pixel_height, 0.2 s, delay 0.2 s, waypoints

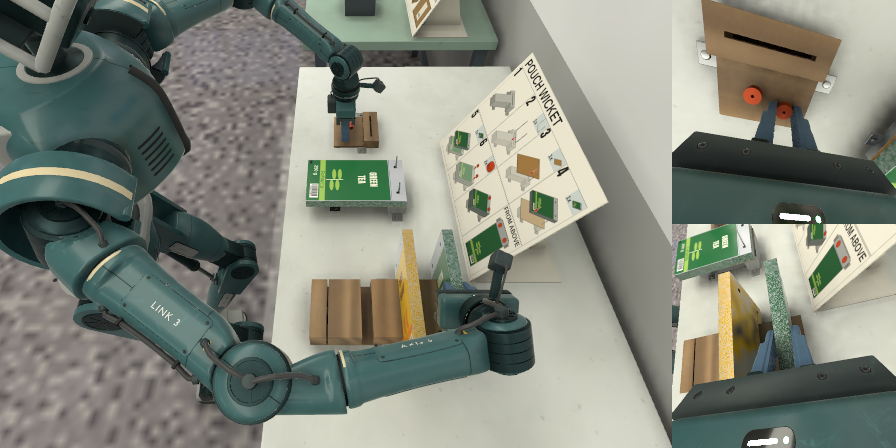R 203 633 326, 0 71 71, 100 0 -1, 20. L 19 738 847, 0 100 0, 0 0 -100, 21. Base. Camera 762, -1 80 59, 100 1 0

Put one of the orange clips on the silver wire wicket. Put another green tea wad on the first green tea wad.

R456287133500500500488 L344131029500500500488 B499500500
